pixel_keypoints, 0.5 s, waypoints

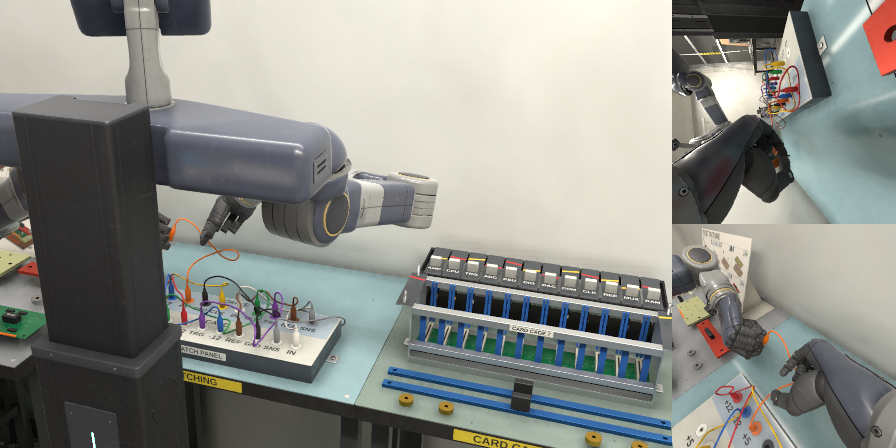R -278 27 1554, -57 82 8, -19 -23 95, 13, tips 15 27 125, 15 66 125, 6 43 74, -10 40 66, -22 40 59. L -367 46 1637, 74 47 49, -33 -37 87, 0, tips 18 -38 106, 19 -52 108, 7 -45 63, -10 -43 56, -22 -42 51. Base. Camera 787, 1 -92 -39

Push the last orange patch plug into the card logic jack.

R396460552356515552357511548t500501500i500500500m500500500r500500500l501499501 L289491500t500497499i501506496m500500500r500500500l500500500 B500500500
